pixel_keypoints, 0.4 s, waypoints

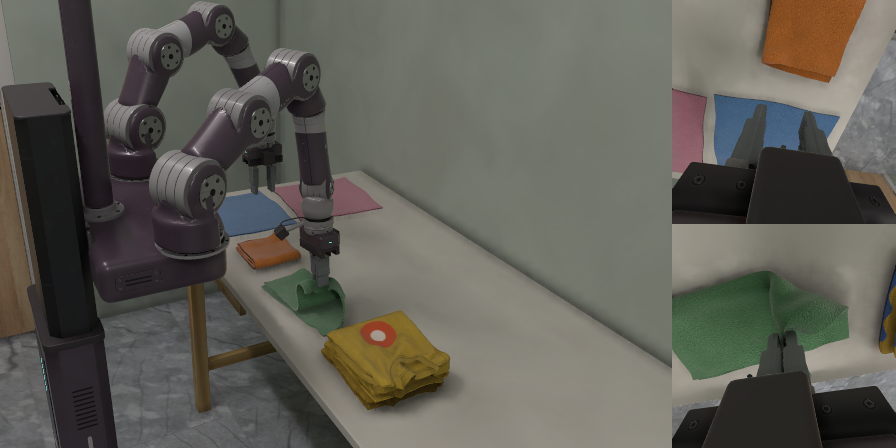R -35 127 1604, 3 94 35, 54 28 -80, 7. L -196 -98 1881, -3 91 42, -87 18 -46, 38. Base. Camera 1648, 3 -91 -42

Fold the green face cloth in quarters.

R488523494486594494494600491 L426380500417447500436442500 B499501500
